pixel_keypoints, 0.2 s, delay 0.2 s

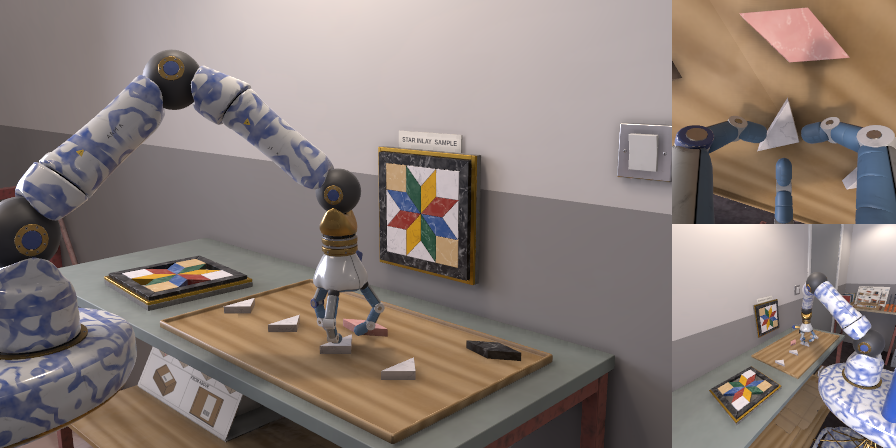R 11 192 1248, 3 98 22, 67 14 -73, 41, tips 0 -28 133, 24 14 133, -25 14 133. Base. Camera 491, -2 -98 -22

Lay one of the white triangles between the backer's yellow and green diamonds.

R503577503495670501516683504t500500500i500500500m500500500 B500500500
